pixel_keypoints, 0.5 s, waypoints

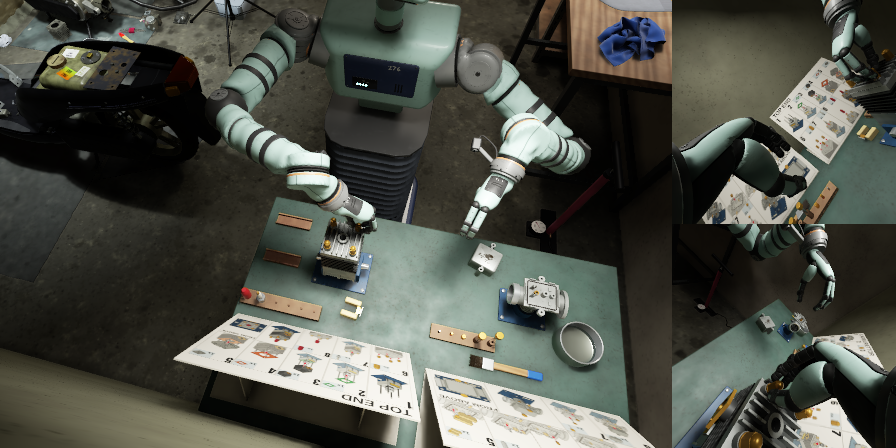R 48 3 860, 1 46 89, 95 26 -15, 9, tips 13 28 105, 21 50 106, 5 50 105. L 271 4 814, -22 75 63, 46 -49 74, 37, tips 12 -14 105, 17 -64 105, 4 -64 106. Base. Camera 969, -1 -46 -89

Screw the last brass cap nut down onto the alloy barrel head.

R525457501519496502525505499t500506499i499493499m500495499 L658430500634493497629511503t500500500i500500500m500500500 B500500500
